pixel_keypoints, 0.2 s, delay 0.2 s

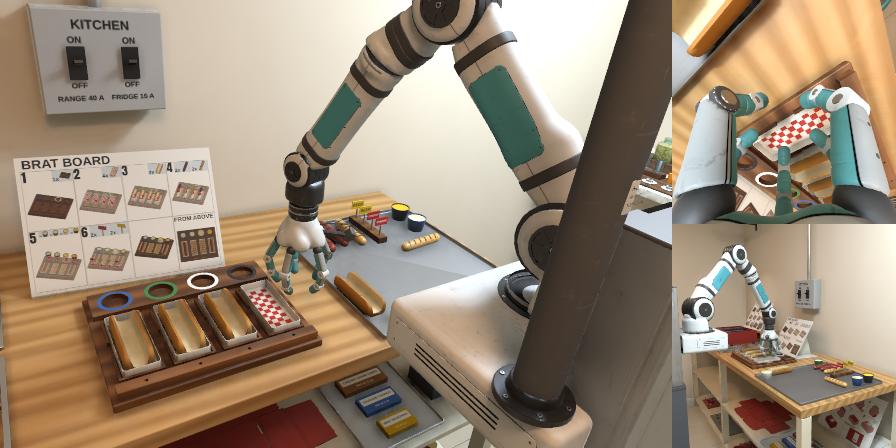R -81 117 1099, -9 89 44, -85 16 -51, 70, tips 0 -43 147, 41 -13 146, 25 35 147, -25 35 146, -41 -13 147. Base. Camera 688, 9 -89 -44

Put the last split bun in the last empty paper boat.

R508496540521561539485574537t500500500i500500500m500500500r500500500l501500500 B500500500
